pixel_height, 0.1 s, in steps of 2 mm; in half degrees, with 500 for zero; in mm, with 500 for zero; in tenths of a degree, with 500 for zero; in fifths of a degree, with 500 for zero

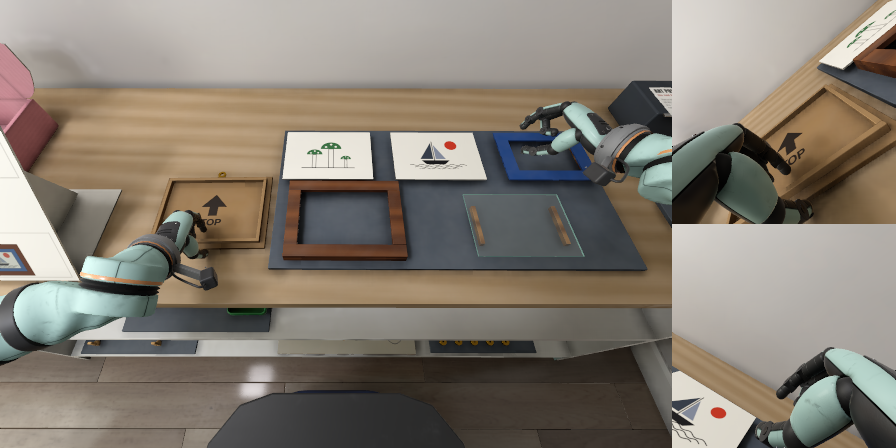R 323 368 388, -42 81 41, 0 -45 89, 17, tips 13 19 105, 13 60 105, 5 37 62. L -235 477 250, 5 97 23, 18 22 -96, 19, tips 13 -17 104, 13 -60 105, 6 -37 61. Base. Head 0 46. Camera 1256, 0 86 51, 100 0 0

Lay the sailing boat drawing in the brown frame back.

R527136444500500500499t500500500i500500500m499500500 L199233397500500500498t500498500i500499500m500500501 B500500500
